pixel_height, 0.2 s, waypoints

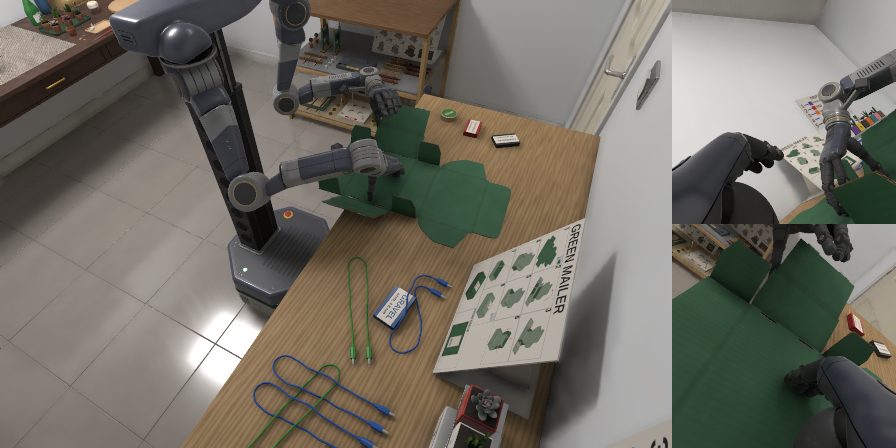R 92 833 830, 2 100 2, 53 -3 85, 96, tips 16 -12 123, 21 106 124, 1 106 125, -13 107 122, -28 104 102. L 114 760 1034, 18 50 -85, -10 87 49, 96, tips 17 17 121, 21 -106 124, 4 -106 125, -13 -107 122, -28 -104 102. Base. Camera 848, -4 77 63, 100 5 0

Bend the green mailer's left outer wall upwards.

R378186002498501503493t500504501i500500500m504496502r500500500l500500500 L380120120504508501500t497491503i500500500m500500500r500500500 B501500500
